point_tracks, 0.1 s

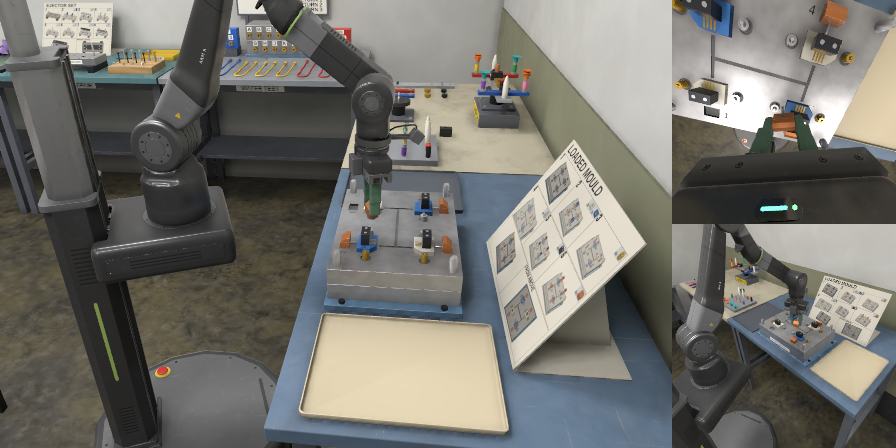R 73 -39 1137, 2 87 49, 22 47 -85, 30. Base. Camera 687, -2 -87 -49
0: (371.8, 149.3, 1.078)
1: (367.5, 198.9, 1.158)
2: (374.2, 209.7, 1.116)
base: (0.000, 0.000, 0.000)

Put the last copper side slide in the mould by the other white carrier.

0: (364.4, 139.9, 1.123)
1: (362.5, 189.2, 1.198)
2: (365.1, 197.2, 1.165)
